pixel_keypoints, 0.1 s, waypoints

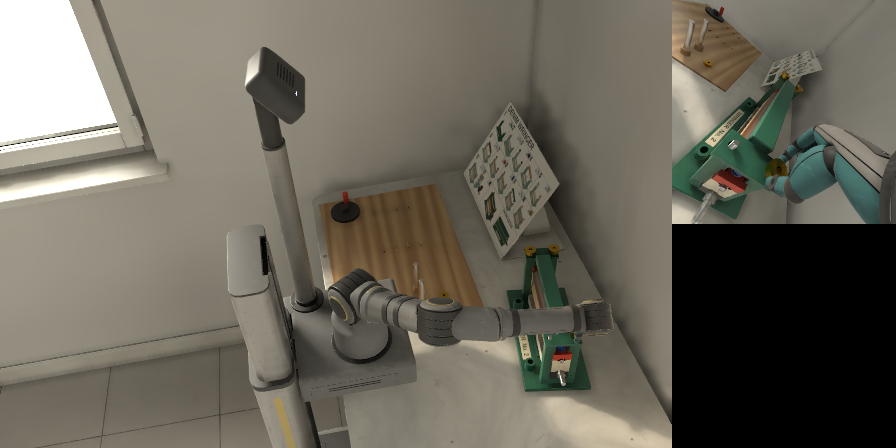R 557 253 1628, 11 73 67, 23 -68 70, 10, tips 13 24 104, 13 55 105, 6 37 57. Base. Camera 2283, -12 -73 -67

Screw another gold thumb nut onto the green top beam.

R745611500738667502738657498t506539477i509460474m500500499 B500500500
